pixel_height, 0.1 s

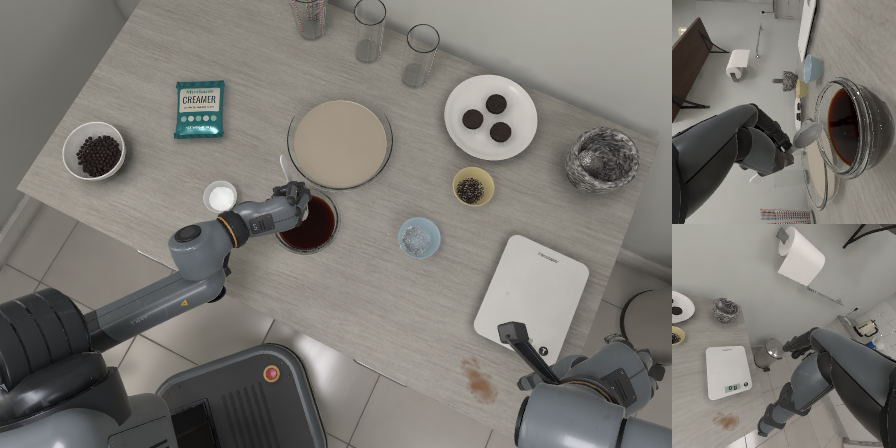R 275 647 -17, 0 100 0, 95 0 32, 96, tips 17 -13 122, 29 106 123, 6 107 125, -18 107 121. L -96 927 291, 22 59 78, -97 24 9, 0, tips 17 -40 123, 24 -56 124, 6 -54 123, -14 -43 57. Camera 1053, -1 97 24, 100 1 0

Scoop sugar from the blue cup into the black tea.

R573366406 L291191126t501488496i500506498m500505497r500500500
